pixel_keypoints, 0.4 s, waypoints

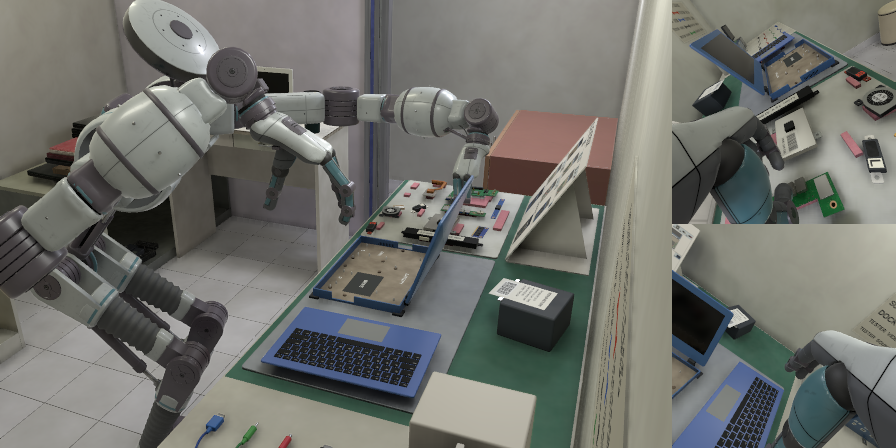R -49 -31 1143, 2 91 41, 94 12 -32, 119, tips 21 -14 152, 30 130 154, 6 130 155. L 347 -53 1831, -1 92 40, 30 -38 88, 9, tips 24 -37 133, 27 -79 135, 8 -54 93. Base. Camera 754, -1 -91 -41

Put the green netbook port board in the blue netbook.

R467371501435464501508478501t500500500 L627422506625480505624485509t500500500i500500500m500500500 B500500500
